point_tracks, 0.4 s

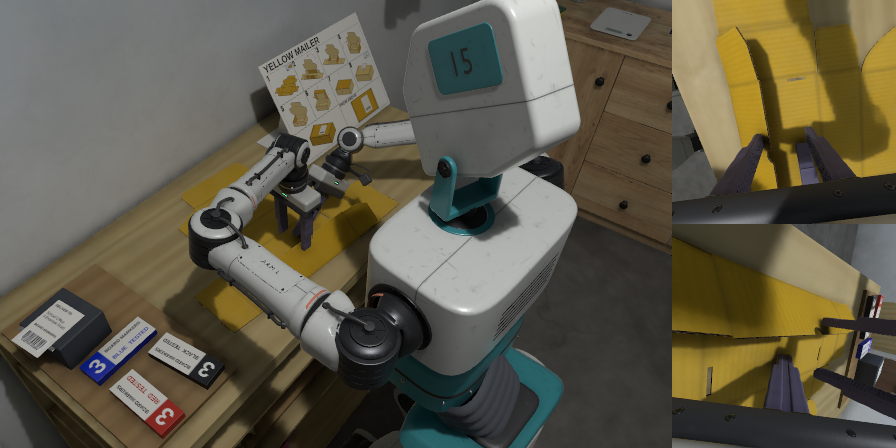R -91 19 1415, -50 86 11, -46 -16 -87, 0. L -98 27 1348, -3 68 73, -73 -51 45, 66. Base. Camera 1025, 0 -71 -70
0: (322.1, 188.8, 1.402)
1: (300.2, 231.4, 1.424)
2: (296.0, 230.3, 1.406)
10: (292.1, 198.3, 1.260)
11: (280.9, 225.1, 1.367)
12: (306.4, 244.2, 1.328)
base: (0.000, 0.000, 0.000)

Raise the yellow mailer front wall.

0: (321.7, 192.8, 1.409)
1: (300.7, 235.3, 1.433)
2: (296.4, 234.4, 1.416)
10: (289.5, 207.5, 1.292)
11: (277.8, 232.9, 1.398)
12: (302.5, 252.0, 1.361)
